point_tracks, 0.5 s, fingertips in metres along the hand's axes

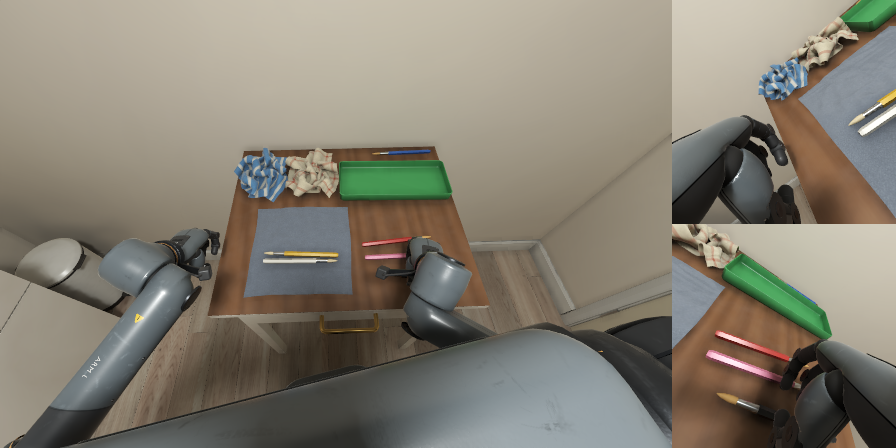R 178 105 643, 0 56 83, 28 -80 53, 11, tips 17 27 108, 26 66 109, 6 44 75, -13 41 66. L -294 86 635, -1 56 83, 4 83 -55, 12, tips 18 -27 107, 26 -66 109, 6 -44 75, -13 -40 66. Base. Head -13 56. Camera 1438, 0 -55 -83
0: (423.5, 242.2, 0.544)
1: (409.1, 273.3, 0.635)
2: (410.8, 261.6, 0.652)
3 thumb: (0.017, 0.027, 0.108)
4 index: (0.026, 0.066, 0.109)
5 middle: (0.006, 0.044, 0.075)
6 ring: (-0.013, 0.041, 0.066)
10: (186.1, 232.8, 0.535)
11: (207.7, 266.0, 0.626)
12: (210.6, 253.7, 0.644)
13 thumb: (0.018, -0.027, 0.107)
14 index: (0.026, -0.066, 0.109)
15 middle: (0.006, -0.044, 0.075)
16 ring: (-0.013, -0.040, 0.066)
base: (0.000, 0.000, 0.000)
head: (-0.223, 0.985)

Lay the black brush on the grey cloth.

0: (439.1, 248.7, 0.556)
1: (423.3, 278.3, 0.647)
2: (424.7, 266.7, 0.664)
